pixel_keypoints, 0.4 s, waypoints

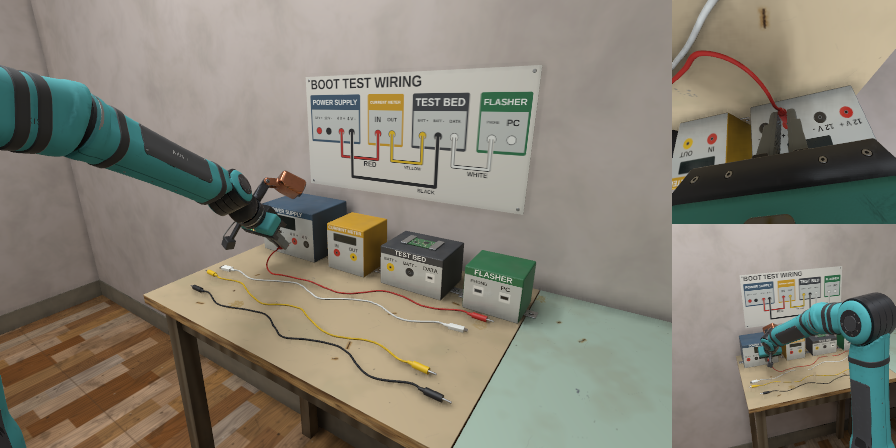R -142 50 1037, 42 53 74, -80 -18 58, 11. Camera 439, -3 -95 -33

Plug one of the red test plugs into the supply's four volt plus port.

R420490503448528506443526500
